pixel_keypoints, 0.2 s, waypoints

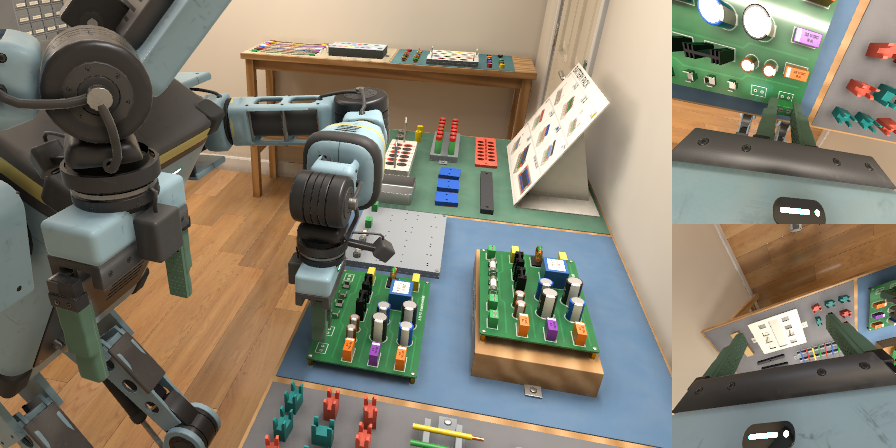R -171 85 481, -2 88 47, 33 -44 83, 110. L -21 151 812, -2 88 47, -22 46 -86, 19. Base. Camera 1423, 2 -88 -47

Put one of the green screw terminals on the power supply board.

R282457501 L485555504481668506488647500 B500500500
